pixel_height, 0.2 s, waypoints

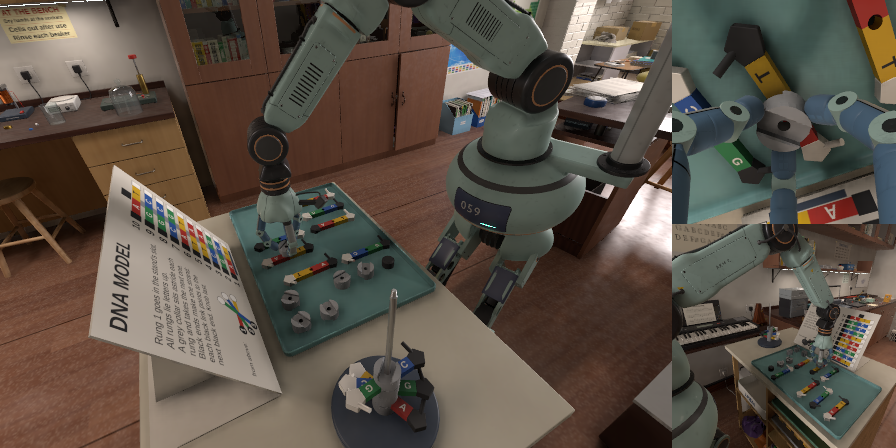R -139 477 568, 0 100 0, -52 -1 -85, 31, tips 0 -23 147, 21 12 147, -21 12 146. Base. Camera 520, -3 60 80, 100 5 0

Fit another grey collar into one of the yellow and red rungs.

R286247033500498500485t500504499i494497498m505497498 B500500500
